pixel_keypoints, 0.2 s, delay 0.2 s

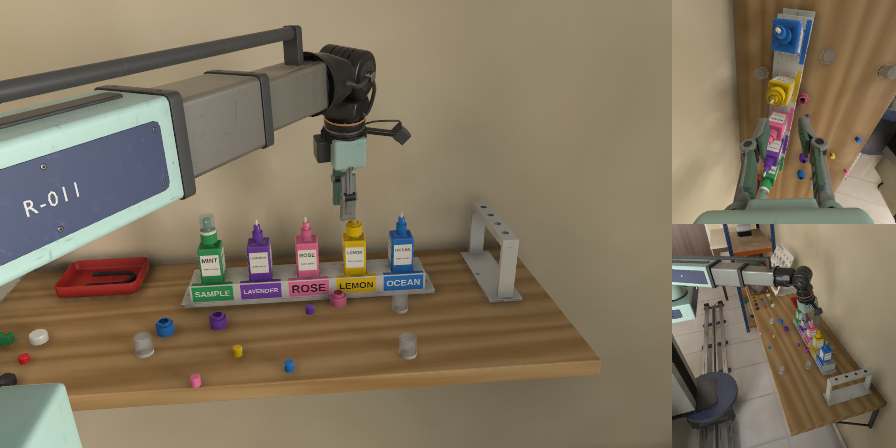R 13 -34 938, 0 82 57, 25 56 -79, 37. Camera 530, -3 -91 -40

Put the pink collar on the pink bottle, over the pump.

R504417492488498486516511519
